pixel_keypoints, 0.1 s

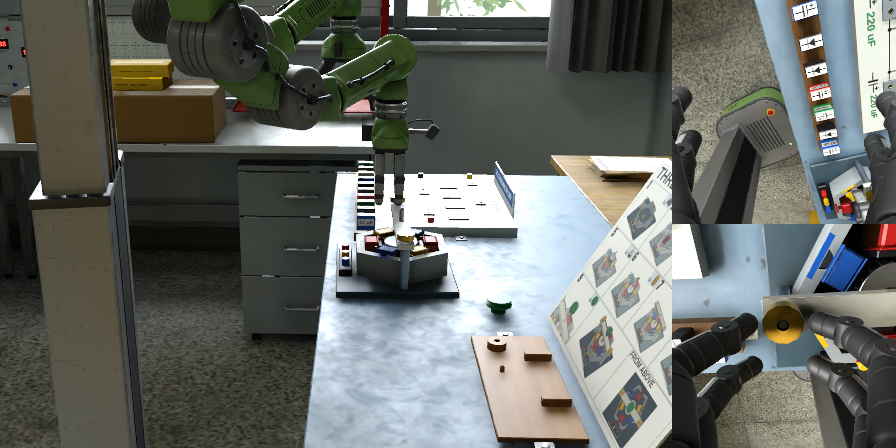R 100 -57 1548, 0 95 33, -5 33 -94, 35, tips 19 -26 147, 18 25 146, -18 25 146, -18 -25 147. L 17 -268 1784, 0 94 33, 95 11 -30, 126, tips 18 74 147, 18 -74 147, -18 -74 147, -18 74 147. Base. Camera 574, 0 -94 -33

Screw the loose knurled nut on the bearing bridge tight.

R554363495546451491560461498i500500500m500500500r500501499 L507234500 B500500500
